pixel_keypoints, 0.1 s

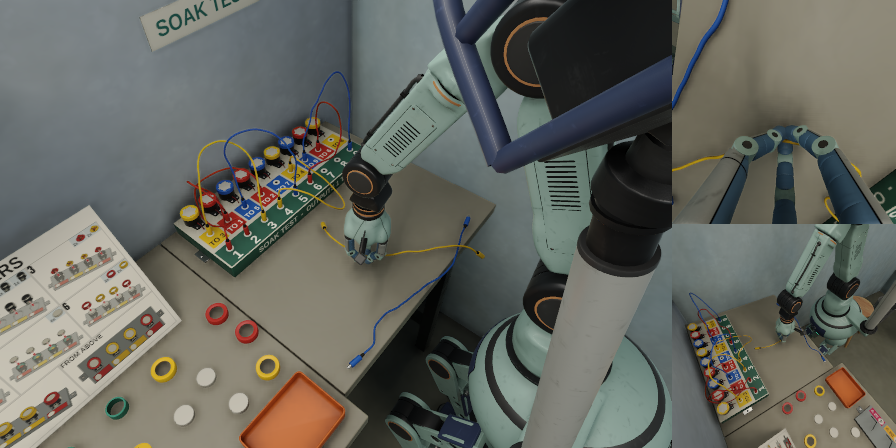R 64 69 933, 3 64 77, -75 -49 44, 0, tips 0 -4 149, 5 4 149, -5 5 149. Base. Camera 781, -3 -65 -76

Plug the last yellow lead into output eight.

R527504494532566491518551499t500518489i480488486m522486484 B500500500
